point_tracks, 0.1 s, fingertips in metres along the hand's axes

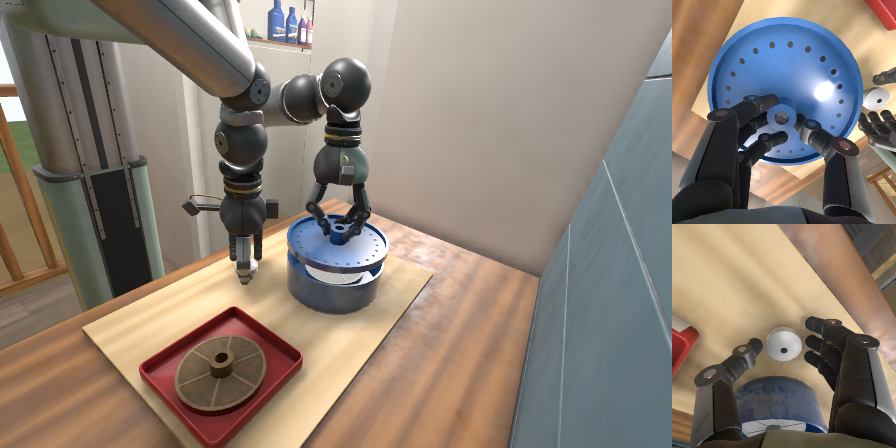R -170 74 593, -12 86 49, -21 -51 84, 50, tips 0 -35 145, 23 33 147, 0 33 147, -23 32 147. L 3 6 571, -5 92 39, -100 -5 -2, 22, tips 0 18 145, 23 -15 146, 0 -22 147, -23 -1 141. Base. Camera 403, 11 -88 -47
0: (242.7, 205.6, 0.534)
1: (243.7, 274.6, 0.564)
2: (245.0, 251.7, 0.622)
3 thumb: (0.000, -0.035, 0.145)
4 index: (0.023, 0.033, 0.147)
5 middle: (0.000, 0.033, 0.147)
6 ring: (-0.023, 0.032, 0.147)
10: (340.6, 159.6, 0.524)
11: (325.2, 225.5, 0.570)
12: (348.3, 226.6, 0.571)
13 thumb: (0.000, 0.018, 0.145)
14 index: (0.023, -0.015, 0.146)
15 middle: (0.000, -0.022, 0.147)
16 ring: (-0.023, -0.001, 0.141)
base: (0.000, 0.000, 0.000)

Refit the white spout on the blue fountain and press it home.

0: (243.2, 205.9, 0.534)
1: (244.3, 273.0, 0.568)
2: (245.4, 253.4, 0.618)
3 thumb: (0.000, -0.030, 0.145)
4 index: (0.023, 0.028, 0.147)
5 middle: (0.000, 0.027, 0.147)
6 ring: (-0.023, 0.027, 0.147)
10: (338.6, 171.8, 0.535)
11: (327.2, 235.5, 0.582)
12: (341.9, 236.3, 0.582)
13 thumb: (0.000, -0.006, 0.134)
14 index: (0.023, 0.001, 0.139)
15 middle: (0.000, 0.002, 0.138)
